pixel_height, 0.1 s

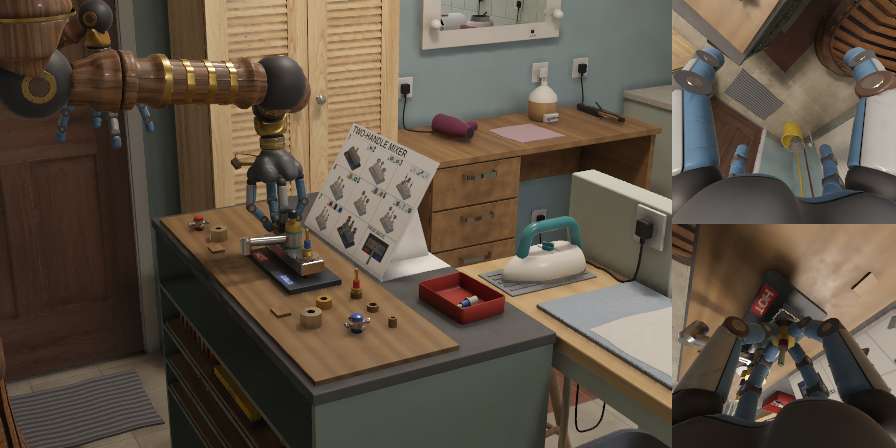R -139 782 2113, 6 99 -12, 96 -2 29, 27, tips 0 -23 178, 23 0 178, -1 24 178, -24 0 180. L -577 601 2294, 0 100 0, 43 0 -90, 195, tips 0 110 179, 110 0 179, 0 -110 179, -110 0 179. Base. Camera 884, 0 35 94, 100 1 0

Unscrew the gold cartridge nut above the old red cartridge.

R278223102493457504485t500513493i480499490m502480489r523500487 L105130283500500500500 B500500500
